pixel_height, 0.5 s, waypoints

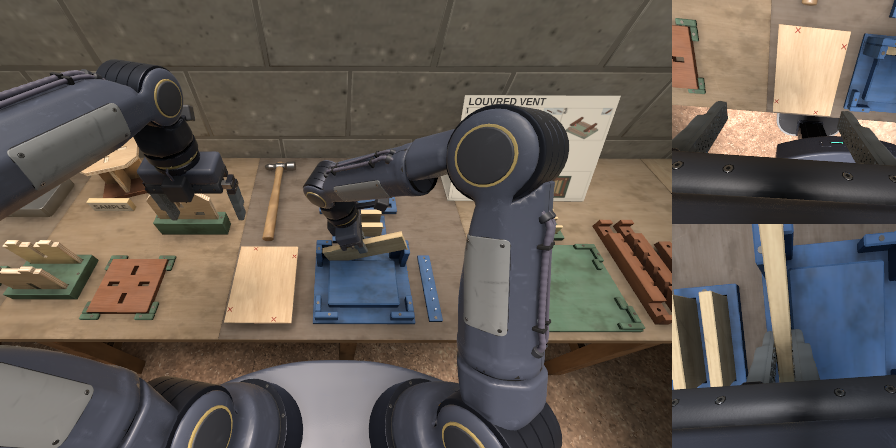R 64 608 390, 37 93 0, 0 0 -100, 14. L -231 415 334, 0 100 0, 100 0 0, 110. Base. Head 0 53. Camera 701, 0 80 60, 100 0 0

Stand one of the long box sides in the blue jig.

R363237121500500507486 L206211286 B500500500
